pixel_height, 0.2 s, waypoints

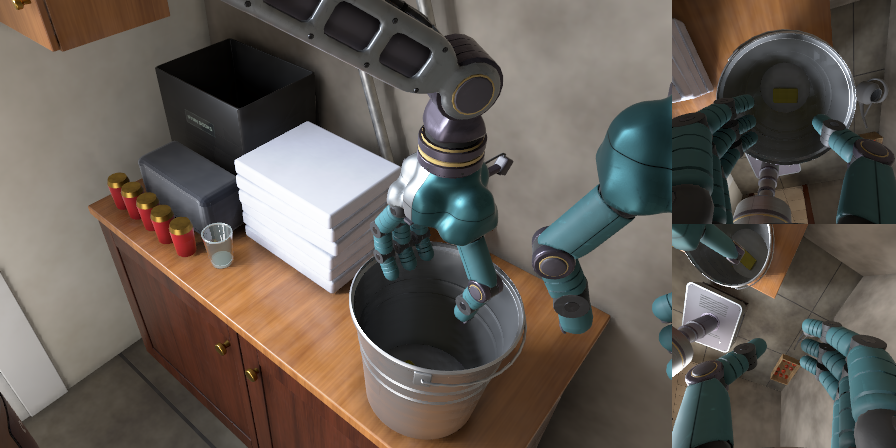R 272 403 328, 0 100 0, 97 -1 -25, 60, tips 0 -45 232, 37 42 234, 0 43 235, -37 43 234. L 155 633 595, 4 100 3, 57 0 -82, 99, tips 0 65 232, 37 -62 235, 0 -62 234, -37 -63 235. Camera 934, 0 66 76, 100 0 0

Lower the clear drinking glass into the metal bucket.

R629319531500500500501t500500500i500500500m500500500r500500500 L408253327501489500499t500499500i500500500m500500500r500500500
